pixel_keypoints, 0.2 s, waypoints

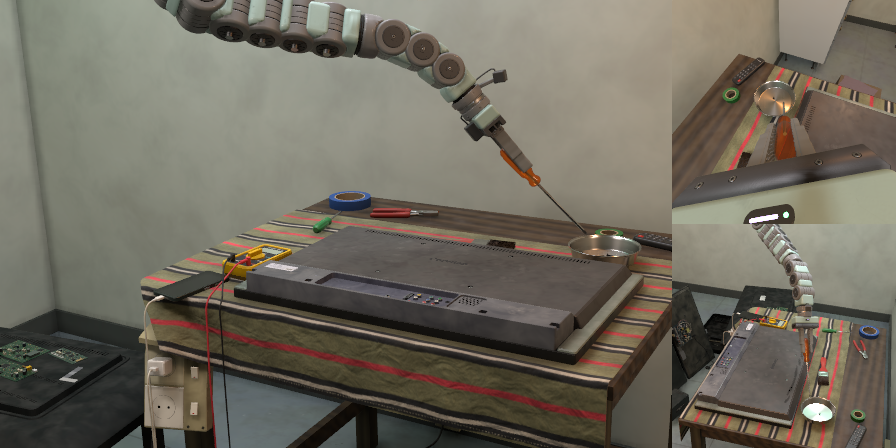R 386 -123 1979, 65 75 10, 0 13 -99, 25. Base. Camera 1438, -4 -96 -29

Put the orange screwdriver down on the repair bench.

R643343499679409494681410499 B500500500
